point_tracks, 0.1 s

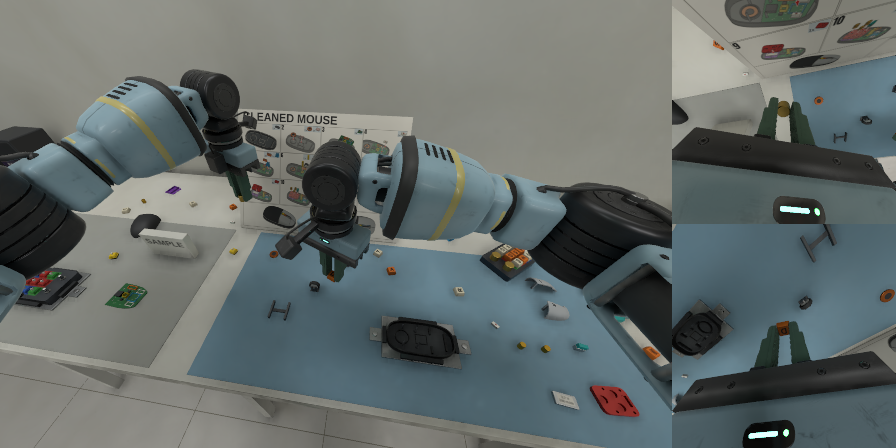R -6 90 454, -1 74 68, -84 -37 39, 16. L -216 -71 554, 0 73 69, 84 37 -39, 18. Base. Head 0 43. Camera 457, 0 -73 -68
0: (332.3, 224.1, 0.372)
1: (340.1, 274.7, 0.447)
2: (324.4, 266.2, 0.461)
10: (225.8, 142.7, 0.471)
11: (247.5, 195.0, 0.546)
12: (236.3, 189.8, 0.561)
base: (0.000, 0.000, 0.000)
head: (-0.001, 0.751)

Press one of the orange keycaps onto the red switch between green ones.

0: (332.3, 224.1, 0.372)
1: (339.6, 274.5, 0.447)
2: (324.7, 266.4, 0.460)
10: (225.8, 142.7, 0.471)
11: (247.2, 194.9, 0.547)
12: (236.5, 189.9, 0.561)
base: (0.010, 0.035, 0.042)
head: (-0.001, 0.750)
